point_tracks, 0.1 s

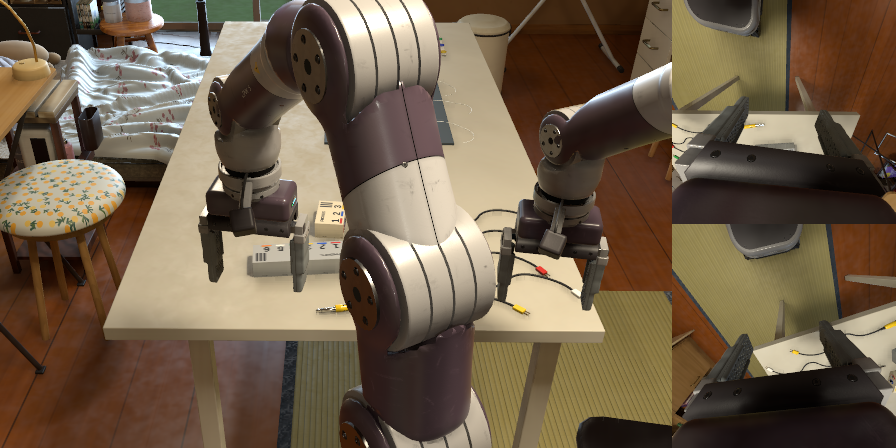R 267 87 943, 0 83 55, -98 -10 15, 94. L -95 59 895, 0 83 55, -98 -10 15, 94. Camera 1500, 0 -83 -56
0: (559.5, 212.1, 0.876)
1: (589.5, 296.2, 0.934)
2: (498.2, 285.9, 0.951)
10: (250.5, 187.0, 0.829)
11: (211.5, 266.7, 0.903)
12: (302.3, 277.2, 0.886)

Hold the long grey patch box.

0: (559.6, 208.3, 0.887)
1: (566.3, 293.3, 0.946)
2: (507.6, 280.8, 0.958)
10: (257.4, 185.1, 0.842)
11: (223.5, 266.1, 0.911)
12: (298.8, 271.7, 0.905)
